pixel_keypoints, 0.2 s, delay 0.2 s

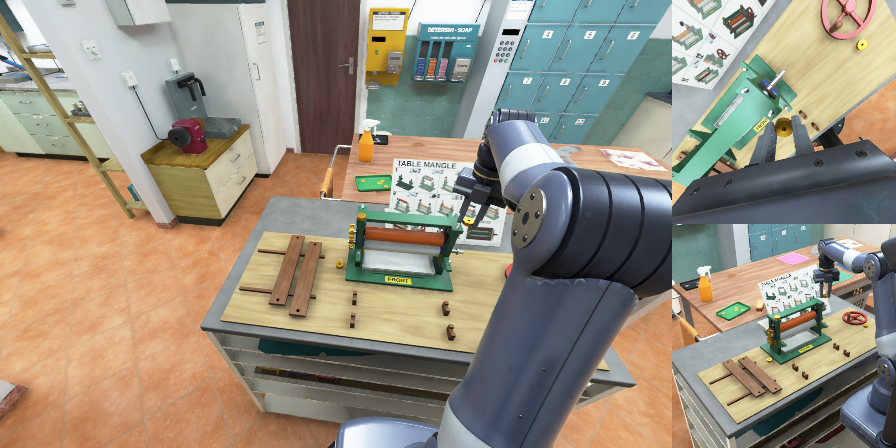R 326 -9 629, 0 76 66, 81 38 -44, 24. Base. Camera 662, 0 -75 -66

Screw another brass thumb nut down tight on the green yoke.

R642425533617484525631490536 B500500500
